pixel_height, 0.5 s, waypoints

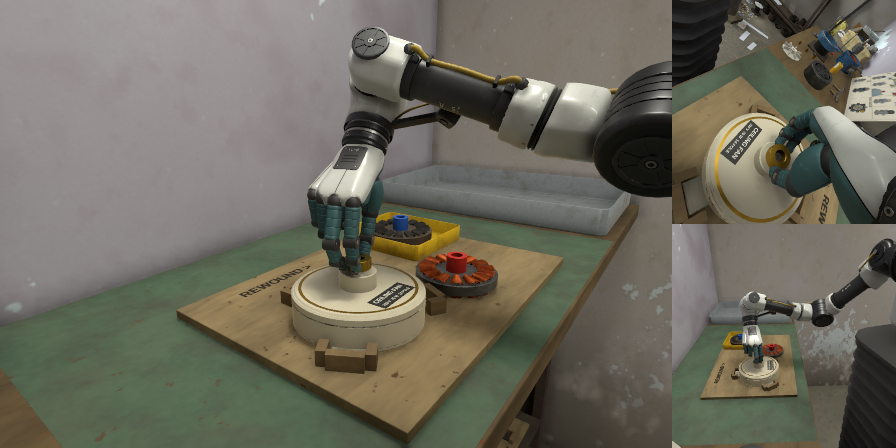R 21 195 511, 0 100 0, -48 0 -88, 25, tips 15 27 124, 24 68 125, 5 66 124, -10 41 63, -21 40 57. Base. Camera 295, -1 29 96, 100 3 0

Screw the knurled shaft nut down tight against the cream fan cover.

R357256100500611500486t502516496i499490498m501494499r500501495l500501497 B500500500
